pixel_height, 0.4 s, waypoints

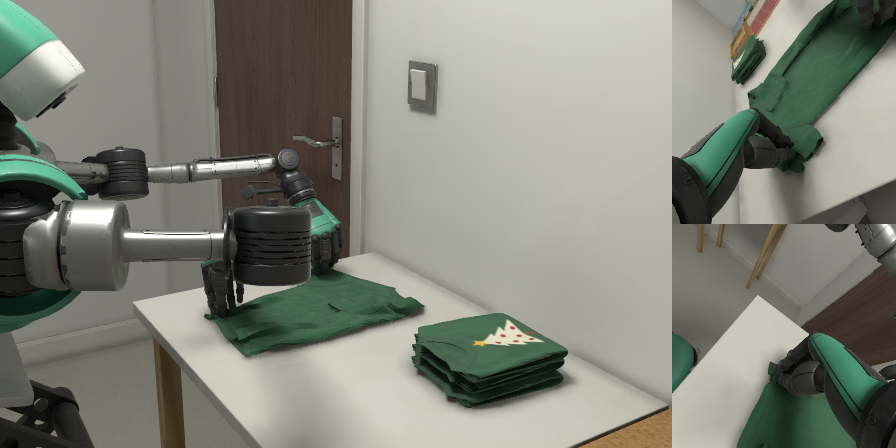R -210 574 1290, -1 100 3, -48 -3 88, 0, tips 12 41 125, 21 52 126, 3 51 126, -13 47 121, -28 49 110. L -32 565 1482, 15 99 9, -50 0 87, 0, tips 17 -41 126, 23 -52 126, 8 -48 125, -13 -47 122, -28 -49 110. Base. Camera 593, 0 30 95, 100 -1 0

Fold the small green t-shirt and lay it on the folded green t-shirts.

R217305026505500503500t507536481i498479490m502489495r500500500l500500500 L320257052500500500501t503461480i496523489m497510494r500500500l500500500 B500500500
